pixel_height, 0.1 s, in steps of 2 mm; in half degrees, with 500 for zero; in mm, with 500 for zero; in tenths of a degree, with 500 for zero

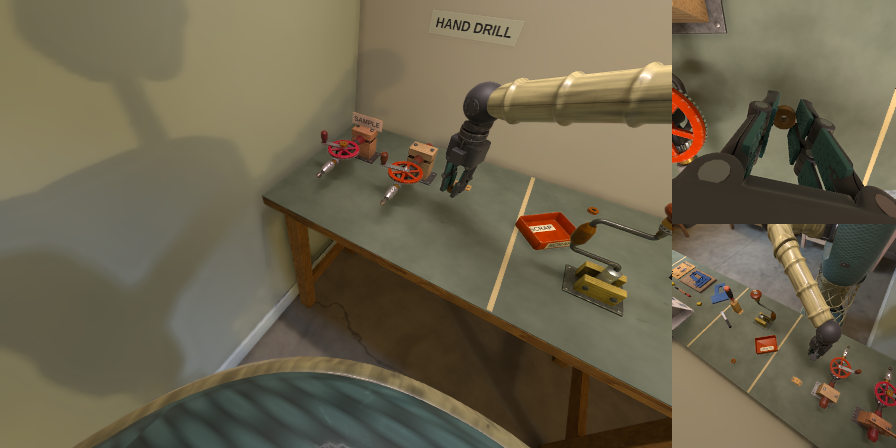R 327 506 617, 0 100 0, 62 0 -78, 22. Base. Camera 1389, 0 73 68, 100 0 0

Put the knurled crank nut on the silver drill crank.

R440171457500488500478 B500500500
